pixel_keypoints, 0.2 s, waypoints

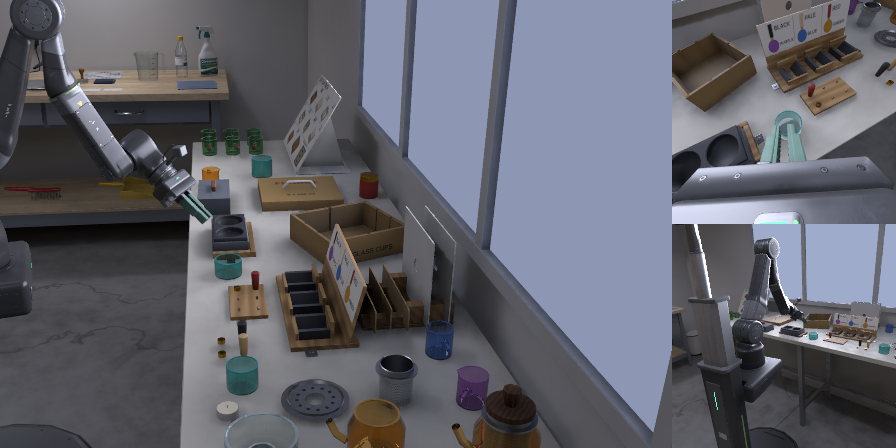R -316 -18 1748, 70 71 9, -25 36 -90, 9. Base. Camera 784, 2 -93 -37

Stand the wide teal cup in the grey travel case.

R332434500369485498366491502 B500500500
